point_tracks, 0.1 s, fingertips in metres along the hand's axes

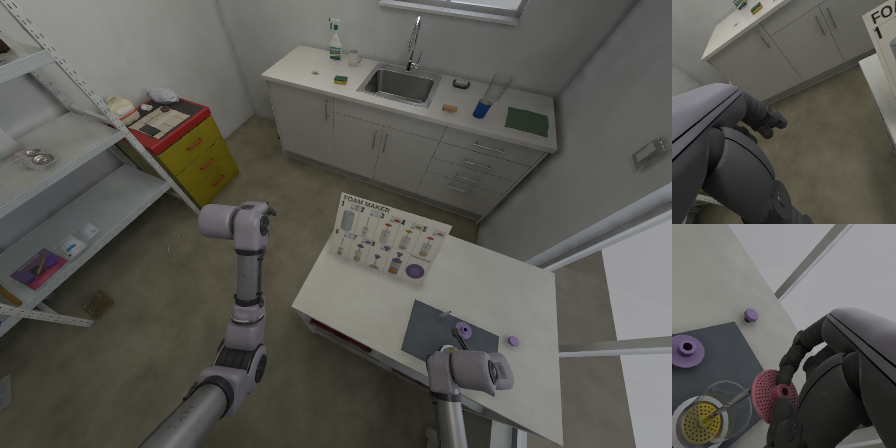R 413 408 650, 6 58 81, 100 -8 -1, 4, tips 15 31 108, 22 55 110, 5 45 62, -12 43 55, -28 40 51. L -218 13 700, 0 53 85, -11 84 -53, 96, tips 15 12 123, 26 -105 124, 5 -106 125, -16 -106 122, -40 -102 103. Base. Camera 942, 0 -53 -85
0: (499.7, 360.2, 0.553)
1: (473.2, 364.0, 0.650)
2: (481.5, 363.3, 0.650)
3 thumb: (0.015, 0.031, 0.108)
4 index: (0.022, 0.055, 0.110)
5 middle: (0.005, 0.045, 0.062)
6 ring: (-0.012, 0.043, 0.055)
7 little: (-0.028, 0.040, 0.051)
10: (253.2, 203.8, 0.598)
11: (259.8, 243.5, 0.669)
12: (270.0, 211.9, 0.730)
13 thumb: (0.015, 0.012, 0.123)
14 index: (0.026, -0.105, 0.124)
15 middle: (0.005, -0.106, 0.125)
16 ring: (-0.016, -0.106, 0.122)
17 little: (-0.040, -0.102, 0.103)
base: (0.000, 0.000, 0.000)

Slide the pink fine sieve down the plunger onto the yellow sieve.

0: (500.5, 361.4, 0.552)
1: (474.5, 364.9, 0.650)
2: (481.5, 364.4, 0.649)
3 thumb: (0.017, 0.041, 0.104)
4 index: (0.021, 0.047, 0.105)
5 middle: (0.005, 0.044, 0.063)
6 ring: (-0.012, 0.042, 0.056)
7 little: (-0.027, 0.040, 0.051)
10: (253.2, 203.7, 0.598)
11: (259.7, 243.5, 0.669)
12: (269.9, 211.8, 0.730)
